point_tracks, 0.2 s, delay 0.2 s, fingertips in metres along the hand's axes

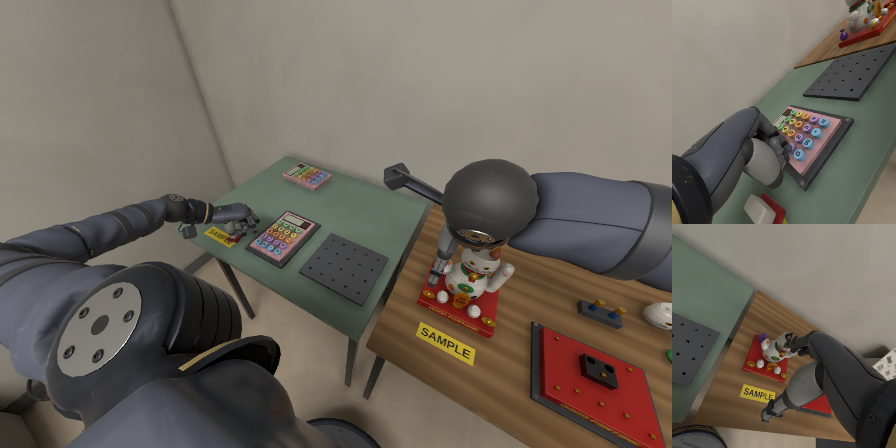R 195 59 414, 0 72 69, 67 -51 53, 96, tips 15 -12 123, 21 106 124, 4 106 125, -13 107 122, -28 104 102. L -257 29 747, 33 62 71, -82 57 -11, 0, tips 21 -44 80, 17 -48 125, 6 -44 75, -10 -40 66, -22 -39 60. Base. Camera 600, 0 -72 -69
0: (475.6, 203.3, 0.331)
1: (432.1, 278.6, 0.383)
2: (460.5, 239.0, 0.445)
3 thumb: (0.015, -0.012, 0.123)
4 index: (0.021, 0.106, 0.124)
5 middle: (0.004, 0.106, 0.125)
6 ring: (-0.013, 0.107, 0.122)
7 little: (-0.028, 0.104, 0.102)
10: (227.9, 206.8, 0.661)
11: (250.1, 234.2, 0.745)
12: (255.6, 230.5, 0.748)
13 thumb: (0.021, -0.044, 0.080)
14 index: (0.017, -0.048, 0.125)
15 middle: (0.006, -0.044, 0.075)
16 ring: (-0.010, -0.040, 0.066)
17 little: (-0.022, -0.039, 0.060)
base: (0.000, 0.000, 0.000)

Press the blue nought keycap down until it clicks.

0: (475.7, 203.2, 0.331)
1: (432.2, 278.4, 0.383)
2: (460.6, 238.9, 0.445)
10: (229.8, 212.8, 0.670)
11: (251.6, 239.2, 0.755)
12: (257.0, 235.6, 0.757)
14 index: (0.017, -0.047, 0.125)
15 middle: (0.006, -0.044, 0.074)
